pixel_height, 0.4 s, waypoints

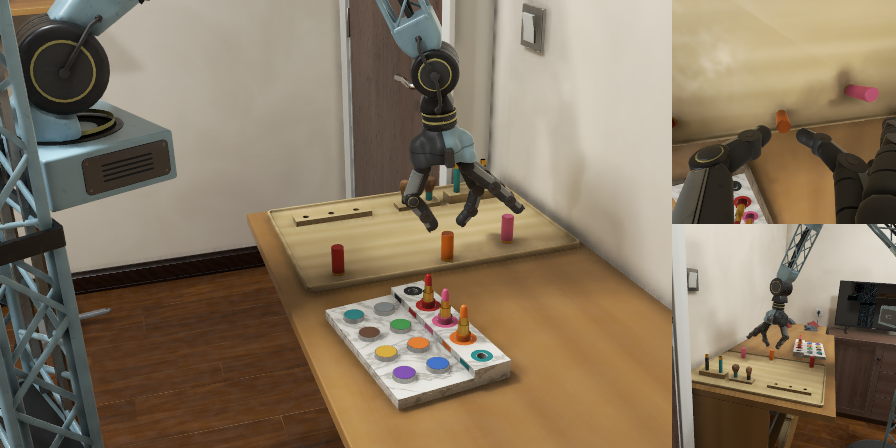R 180 597 1357, 9 100 2, 99 -9 12, 33, tips 0 -29 176, 30 123 158, 0 27 178, -30 123 158. Camera 690, -2 41 91, 100 4 0

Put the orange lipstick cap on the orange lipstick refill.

R447224076499500499499t500500500i500502499m500500500r500502499
